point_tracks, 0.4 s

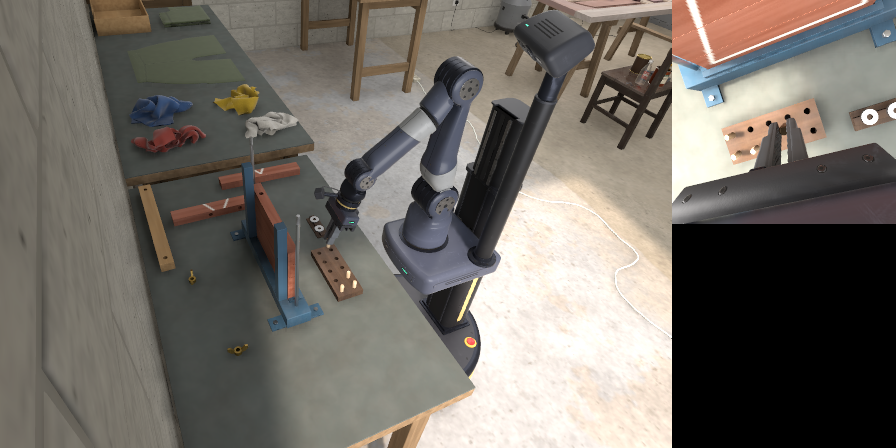R -20 41 1322, -38 77 52, -38 -64 67, 10. Base. Camera 1789, 7 -74 -67
0: (344.4, 204.7, 1.260)
1: (330.3, 240.7, 1.312)
2: (326.3, 233.8, 1.332)
base: (0.000, 0.000, 0.000)

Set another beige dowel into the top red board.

0: (323.3, 182.1, 1.170)
1: (308.2, 220.7, 1.225)
2: (305.6, 216.0, 1.238)
